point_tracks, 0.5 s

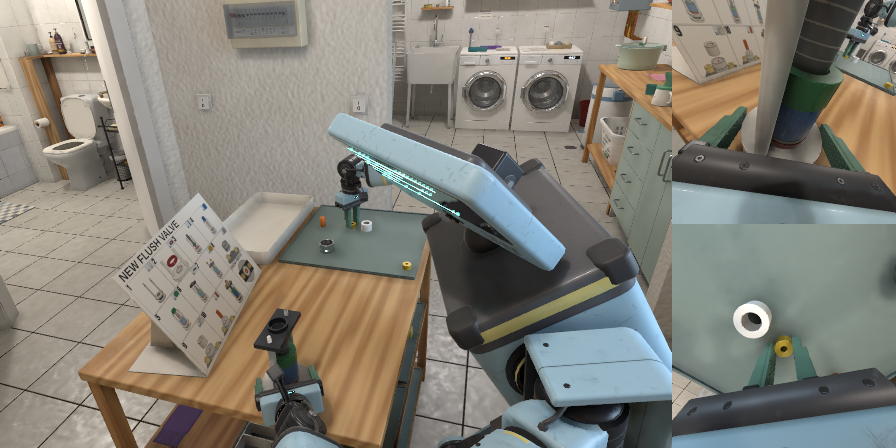R 57 -4 1561, 4 88 46, -77 33 -55, 24. L -105 321 929, -22 -13 97, 97 -18 19, 99. Base. Camera 1553, -6 -88 -47
0: (350.4, 190.3, 1.505)
1: (356.0, 219.7, 1.573)
2: (346.6, 223.8, 1.549)
10: (291.9, 407.7, 0.812)
11: (312.7, 370.3, 0.940)
12: (256.2, 384.2, 0.917)
base: (0.000, 0.000, 0.000)

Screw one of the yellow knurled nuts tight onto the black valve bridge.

0: (350.1, 179.3, 1.485)
1: (354.5, 210.1, 1.550)
2: (347.4, 213.1, 1.532)
10: (292.2, 409.6, 0.815)
11: (310.3, 372.7, 0.941)
12: (259.3, 385.2, 0.920)
